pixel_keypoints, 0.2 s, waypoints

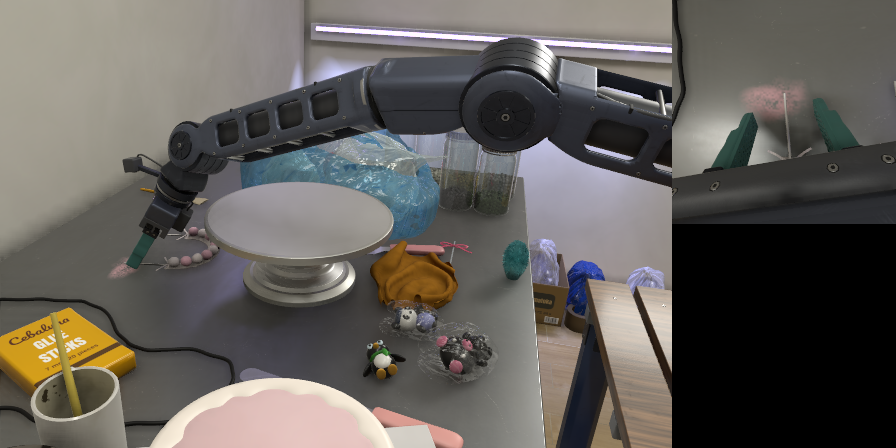R -347 48 1032, -55 77 32, -6 -41 91, 62. Camera 510, 3 -91 -42

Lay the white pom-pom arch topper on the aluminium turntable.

R334467503298562503309531503
